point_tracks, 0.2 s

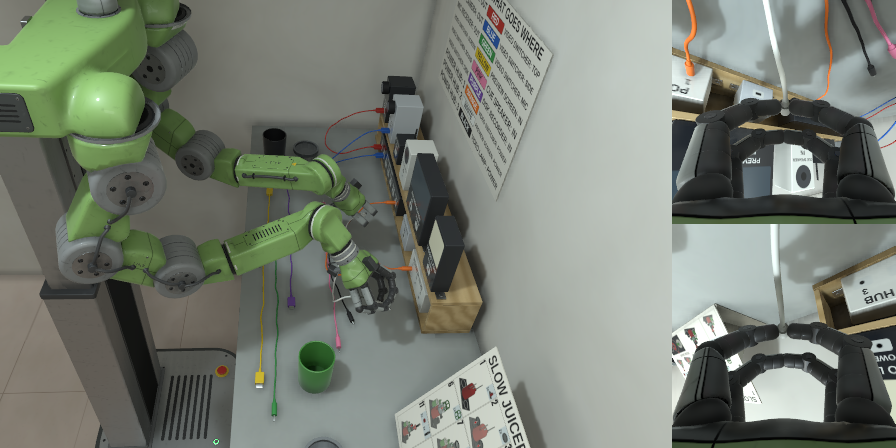R 116 184 1190, 59 75 31, 47 -63 62, 6, tips 18 -12 130, 18 11 130, -18 5 129, -18 -6 129. L 75 -32 1423, 43 33 84, -60 -59 54, 6, tips 19 12 130, 18 -10 130, -18 -5 129, -18 5 129. Base. Camera 1070, 9 -73 -68
0: (355.3, 265.6, 1.153)
1: (383.3, 307.8, 1.182)
2: (388.0, 299.5, 1.198)
3: (0.018, -0.012, 0.130)
4: (0.018, 0.011, 0.130)
5: (-0.018, 0.005, 0.129)
6: (-0.018, -0.006, 0.129)
10: (344.1, 194.9, 1.323)
11: (359.5, 208.6, 1.430)
12: (365.6, 214.1, 1.416)
13: (0.019, 0.012, 0.130)
14: (0.018, -0.010, 0.130)
15: (-0.018, -0.005, 0.129)
16: (-0.018, 0.005, 0.129)
base: (0.000, 0.000, 0.000)

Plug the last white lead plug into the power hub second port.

0: (353.2, 264.9, 1.193)
1: (384.9, 299.4, 1.232)
2: (387.2, 292.8, 1.244)
3: (0.019, 0.003, 0.120)
4: (0.019, -0.013, 0.112)
5: (-0.018, -0.016, 0.113)
6: (-0.018, 0.015, 0.114)
10: (347.5, 198.0, 1.354)
11: (366.2, 214.3, 1.453)
12: (369.9, 218.8, 1.441)
13: (0.019, -0.004, 0.119)
14: (0.018, 0.014, 0.111)
15: (-0.018, 0.016, 0.113)
16: (-0.018, -0.016, 0.112)
